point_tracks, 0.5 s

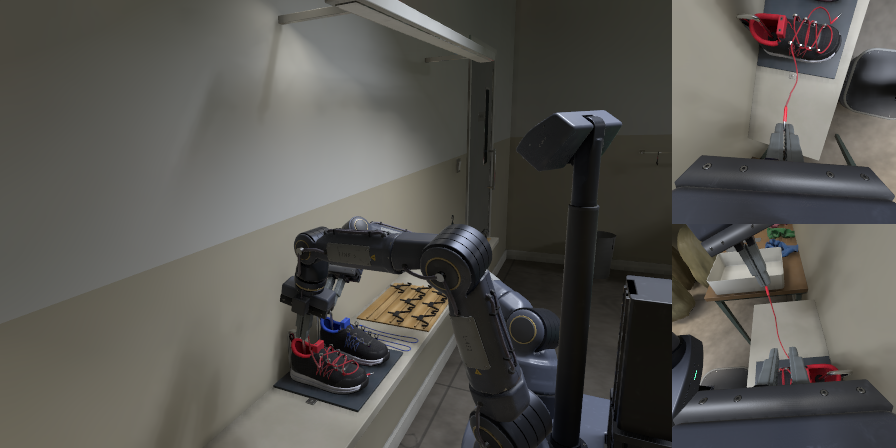R -18 200 1198, -33 81 -48, -87 -7 48, 15. L -75 245 1031, -15 90 41, 90 29 -31, 2. Base. Camera 719, -4 -97 -23
0: (342.8, 260.3, 1.256)
1: (333.8, 300.3, 1.190)
2: (322.4, 298.2, 1.207)
10: (308.3, 286.6, 0.982)
11: (306.0, 333.2, 1.027)
12: (297.4, 329.6, 1.034)
base: (0.000, 0.000, 0.000)

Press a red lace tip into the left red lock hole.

0: (340.8, 264.5, 1.248)
1: (331.7, 304.9, 1.182)
2: (320.2, 302.8, 1.199)
10: (299.4, 299.6, 0.995)
11: (310.4, 333.2, 1.070)
12: (302.8, 330.8, 1.077)
